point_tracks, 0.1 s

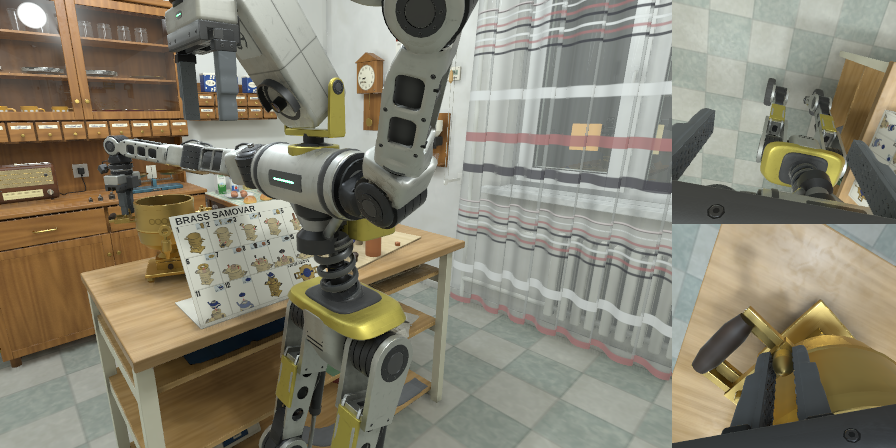R -680 -45 1297, 1 96 27, 17 -26 95, 16. L -162 -143 503, 1 96 27, -62 -20 76, 110. Base. Camera 524, -1 -96 -27
0: (121.1, 172.7, 1.265)
1: (123.1, 210.6, 1.280)
2: (130.5, 208.1, 1.314)
10: (197.3, 4.4, 0.471)
11: (189.2, 110.2, 0.552)
12: (228.6, 109.0, 0.454)
base: (0.000, 0.000, 0.000)

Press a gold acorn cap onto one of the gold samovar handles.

0: (121.1, 171.7, 1.265)
1: (124.6, 209.1, 1.288)
2: (128.8, 207.7, 1.307)
10: (197.6, 4.6, 0.471)
11: (189.4, 110.4, 0.552)
12: (228.8, 109.3, 0.454)
